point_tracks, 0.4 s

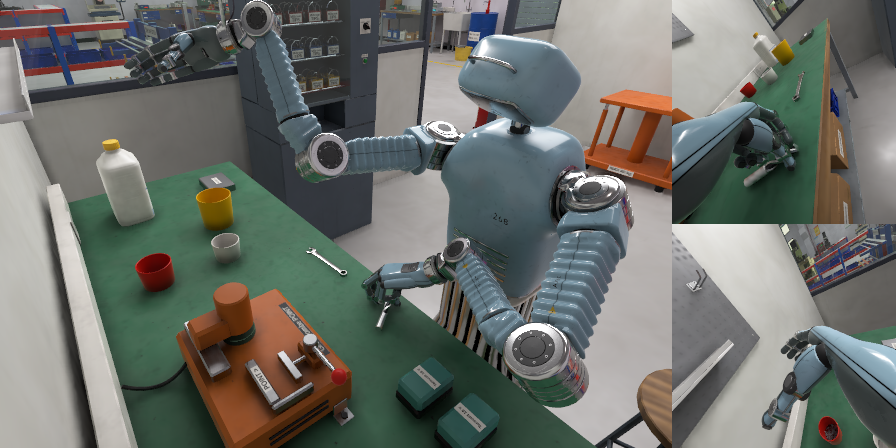R -377 -316 789, -56 70 -44, -75 -22 62, 108, tips 16 23 126, 25 155 127, 7 155 127, -11 156 122, -28 156 103. L 132 190 990, 1 85 53, 93 18 -32, 29, tips 16 -66 126, 25 -112 127, 7 -111 127, -9 -63 72, -21 -61 63. Camera 702, -2 -85 -53
0: (190.7, 36.5, 0.841)
1: (162.9, 65.1, 0.749)
2: (133.6, 66.7, 0.828)
3: (0.016, 0.023, 0.126)
4: (0.025, 0.155, 0.127)
5: (0.007, 0.155, 0.127)
6: (-0.011, 0.156, 0.122)
7: (-0.028, 0.156, 0.103)
10: (390.1, 260.3, 0.926)
11: (396.6, 300.5, 0.982)
12: (377.8, 295.8, 0.997)
13: (0.016, -0.066, 0.126)
14: (0.025, -0.112, 0.127)
15: (0.007, -0.111, 0.127)
16: (-0.009, -0.063, 0.072)
17: (-0.021, -0.061, 0.063)

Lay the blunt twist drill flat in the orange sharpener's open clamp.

0: (190.7, 36.7, 0.841)
1: (162.8, 65.3, 0.749)
2: (133.5, 66.8, 0.828)
10: (390.2, 261.0, 0.927)
11: (391.4, 299.8, 0.987)
12: (383.7, 297.9, 0.994)
13: (0.017, -0.086, 0.123)
14: (0.024, -0.097, 0.125)
15: (0.007, -0.098, 0.124)
16: (-0.009, -0.063, 0.065)
17: (-0.019, -0.061, 0.057)
